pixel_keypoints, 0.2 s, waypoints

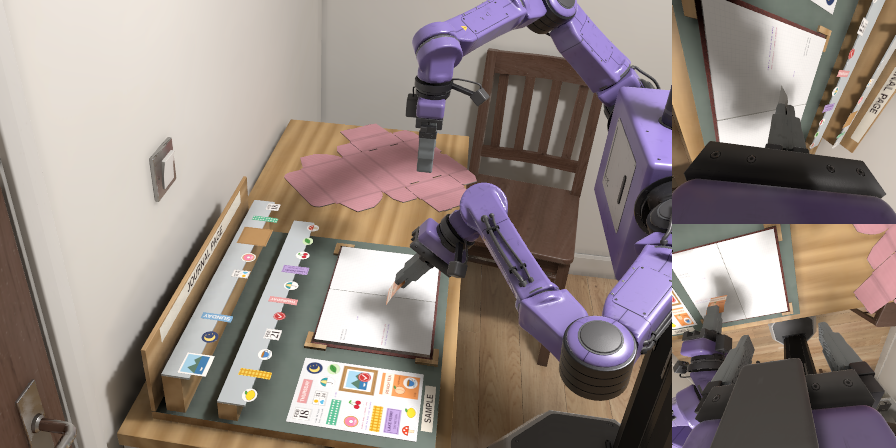R 176 -137 1385, -2 84 55, 18 -54 82, 94. L 125 100 1327, -61 60 52, -77 -59 -22, 0. Base. Camera 919, 2 -84 -55

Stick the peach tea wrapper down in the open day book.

R595307500 L615531508570586509575592508
